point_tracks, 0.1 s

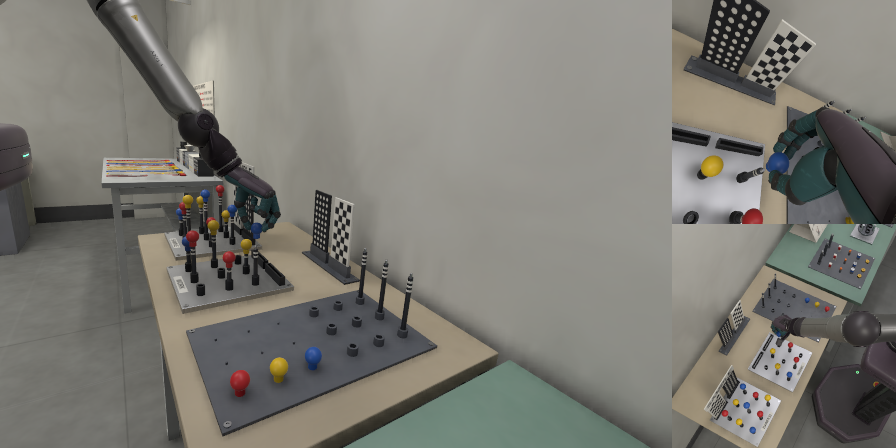R -181 2 774, -7 96 27, 97 1 23, 20, tips 15 30 124, 24 64 125, 7 65 125, -10 43 56, -22 42 51. Base. Camera 1208, 8 -96 -27
0: (256.0, 171.3, 0.741)
1: (246.4, 224.0, 0.770)
2: (264.4, 224.1, 0.779)
3: (0.015, 0.030, 0.124)
4: (0.024, 0.064, 0.125)
5: (0.007, 0.065, 0.125)
6: (-0.010, 0.043, 0.056)
7: (-0.022, 0.042, 0.051)
base: (0.000, 0.000, 0.000)

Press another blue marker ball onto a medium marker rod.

0: (255.9, 172.1, 0.742)
1: (249.7, 224.6, 0.772)
2: (261.0, 224.7, 0.778)
3: (0.017, 0.053, 0.116)
4: (0.022, 0.053, 0.121)
5: (0.006, 0.054, 0.120)
6: (-0.011, 0.044, 0.055)
7: (-0.021, 0.041, 0.052)
